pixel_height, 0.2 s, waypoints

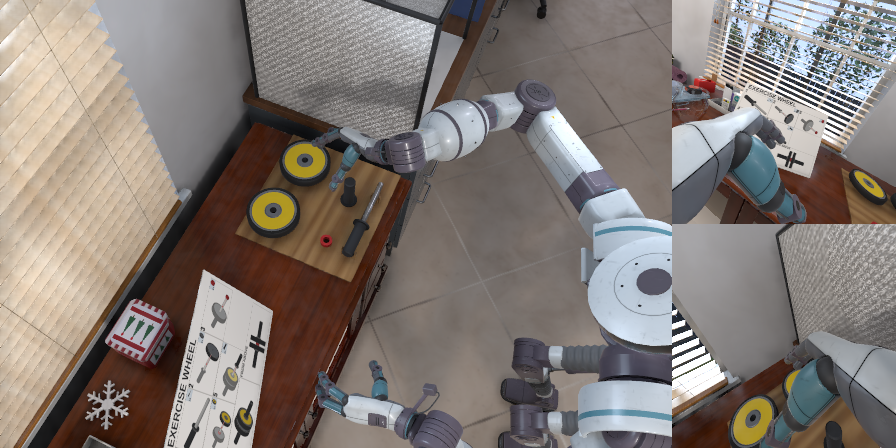R 0 1341 880, -67 72 -21, -30 0 95, 119, tips 21 -14 152, 30 130 154, 6 130 155. L 56 1366 319, -30 56 77, 95 11 28, 104, tips 22 4 153, 30 -120 155, 6 -121 154. Base. Camera 1599, 2 89 46, 100 -2 0

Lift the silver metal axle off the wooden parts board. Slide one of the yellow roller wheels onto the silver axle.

R323160240501507496500t500500500 L347352223485507505482t500489500i500510500m500511500 B500500500
